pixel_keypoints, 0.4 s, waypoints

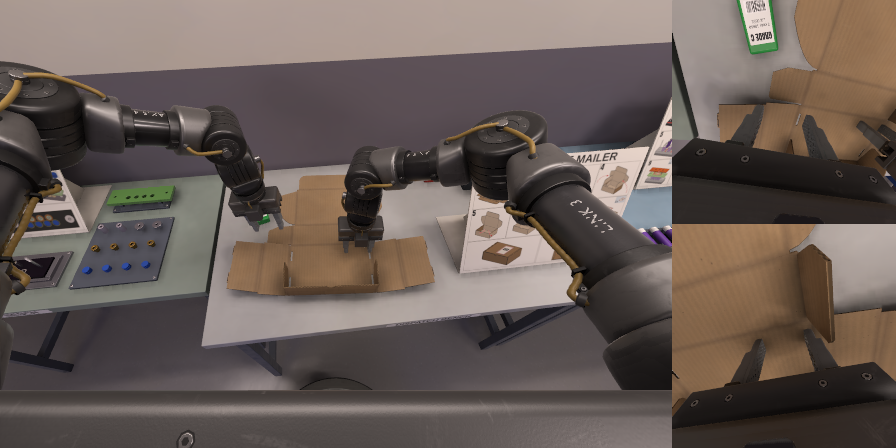R 61 67 782, 0 58 82, 100 -2 1, 55. L -178 3 734, 10 58 81, 99 -9 -6, 55. Base. Head 0 54. Camera 689, 0 -58 -81

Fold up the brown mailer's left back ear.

R523500512506537510533536510 L425476593451513584425517581 B500500500
